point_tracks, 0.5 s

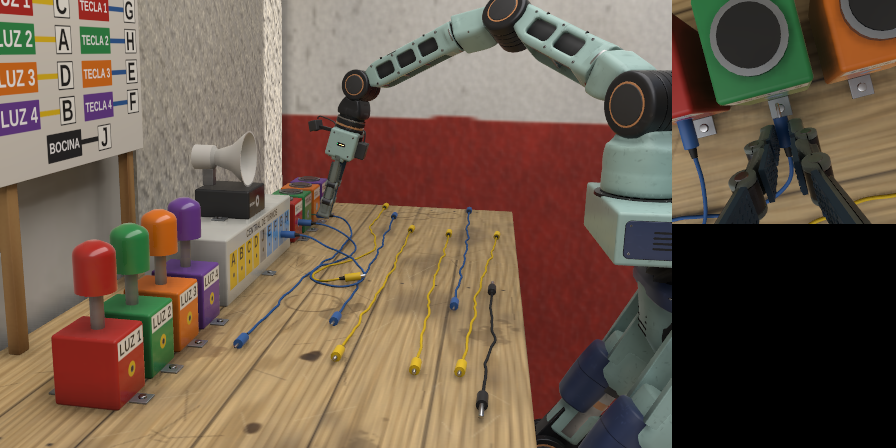R -22 -38 1766, -27 93 25, 19 -20 96, 12. Base. Camera 1205, 1 -98 -22
0: (340.0, 155.4, 1.736)
1: (323.9, 207.6, 1.751)
2: (326.8, 205.0, 1.782)
base: (0.000, 0.000, 0.000)

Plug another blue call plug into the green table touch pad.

0: (336.9, 154.1, 1.738)
1: (322.1, 206.0, 1.757)
2: (323.8, 204.5, 1.776)
